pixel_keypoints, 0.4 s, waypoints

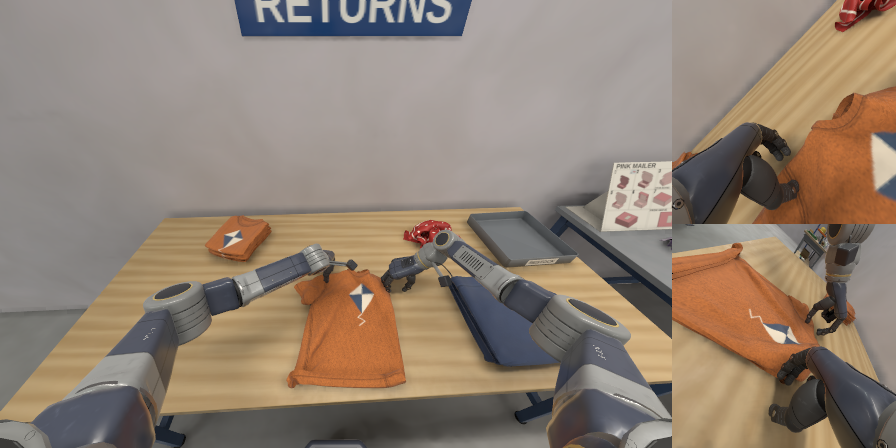R 209 219 767, 0 76 65, -100 -6 7, 36, tips 15 21 125, 24 73 125, 6 72 126, -10 40 66, -22 39 60. L -29 181 814, 0 76 65, -14 64 -75, 36, tips 15 -21 124, 24 -72 125, 6 -72 125, -10 -40 67, -21 -39 60. Base. Head 0 40. Camera 1506, 0 -76 -65

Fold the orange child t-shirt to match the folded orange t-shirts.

R566560502569595502549593502t500499500i500500500m500500500r500500500l500501500 L490540505490585499492563509t500500500i500500500m500499499r500500499l500500499 B500500500
